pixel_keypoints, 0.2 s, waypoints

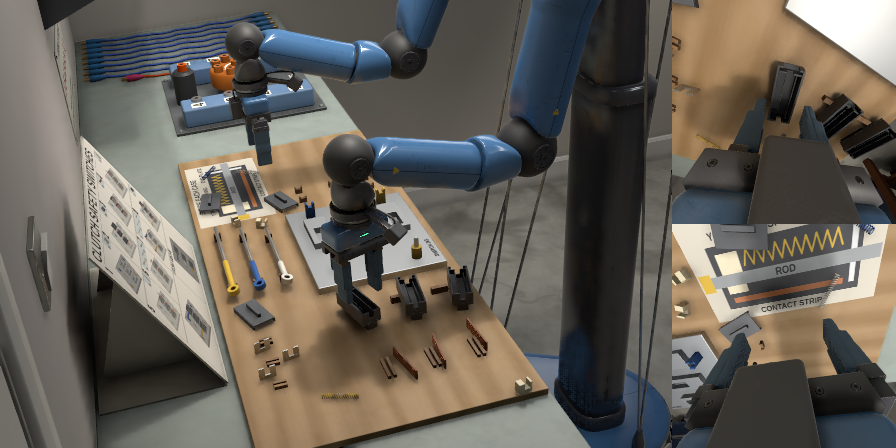R -155 -153 1861, 9 86 50, -26 -46 85, 94. L 38 99 1447, 9 86 50, 84 -34 43, 45. Base. Camera 890, -8 -86 -50

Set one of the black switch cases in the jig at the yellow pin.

R416306505428404505418371505 L516499504539585504504607505 B500500500
